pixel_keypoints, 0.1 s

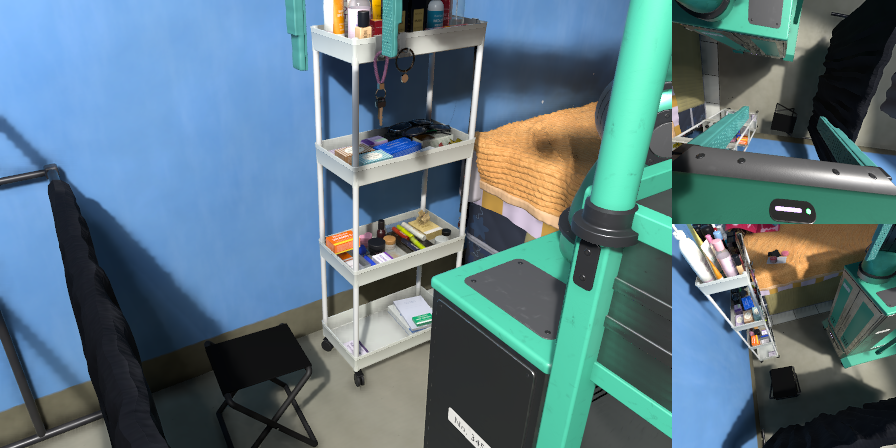R 14 -229 768, 2 88 48, -87 25 -43, 128. Camera 1201, -2 -88 -48

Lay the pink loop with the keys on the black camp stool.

R510118500
